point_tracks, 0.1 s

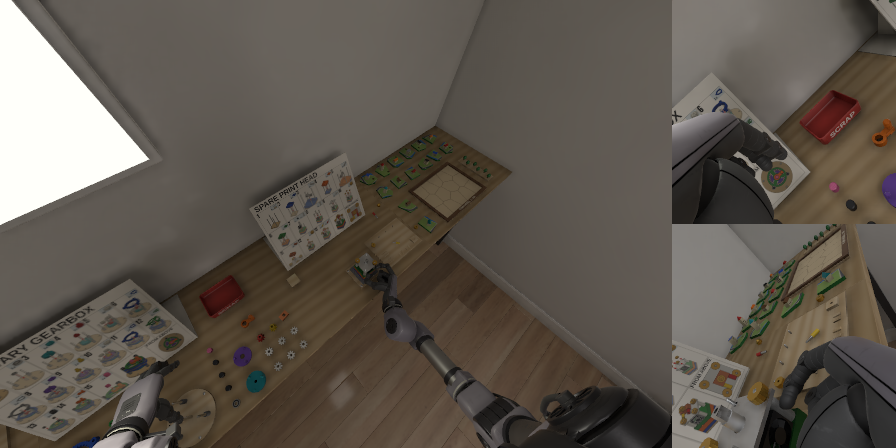R 129 171 888, -70 -42 57, 71 -46 53, 21, tips 15 21 109, 23 69 109, 5 45 63, -12 43 56, -28 40 51. L -380 394 568, 0 53 85, 47 75 -47, 96, tips 15 12 123, 26 -105 124, 5 -106 125, -16 -106 122, -40 -102 103. Base. Head -28 58. Camera 910, 0 -53 -85
0: (397.9, 288.4, 0.819)
1: (366.6, 272.7, 0.877)
2: (373.6, 266.5, 0.899)
3: (0.015, 0.021, 0.109)
4: (0.023, 0.069, 0.109)
5: (0.005, 0.045, 0.063)
6: (-0.012, 0.043, 0.056)
7: (-0.028, 0.040, 0.051)
10: (138.1, 394.2, 0.466)
11: (177.4, 418.3, 0.540)
12: (169.8, 365.2, 0.595)
13: (0.015, 0.012, 0.123)
14: (0.026, -0.105, 0.124)
15: (0.005, -0.106, 0.125)
16: (-0.016, -0.106, 0.122)
17: (-0.040, -0.102, 0.103)
base: (0.000, 0.000, 0.000)
head: (-0.488, 1.013)

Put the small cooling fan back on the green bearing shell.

0: (398.5, 289.0, 0.818)
1: (367.1, 273.3, 0.876)
2: (374.1, 266.9, 0.898)
5: (0.005, 0.045, 0.065)
7: (-0.028, 0.040, 0.052)
